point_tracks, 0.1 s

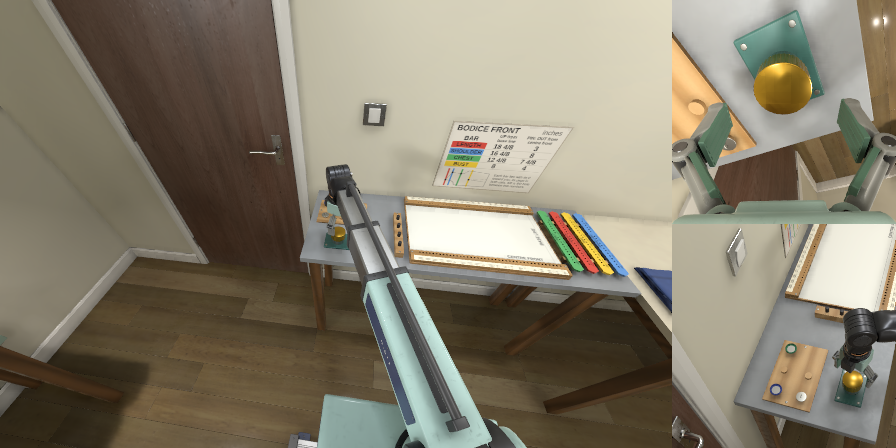R 7 5 971, 0 70 71, -48 63 -61, 90. Camera 792, 0 -70 -71
0: (337.0, 200.7, 0.885)
1: (343.4, 215.6, 1.005)
2: (329.9, 233.7, 0.937)

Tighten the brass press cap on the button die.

0: (337.1, 191.7, 0.857)
1: (343.6, 208.2, 0.976)
2: (329.7, 226.2, 0.908)
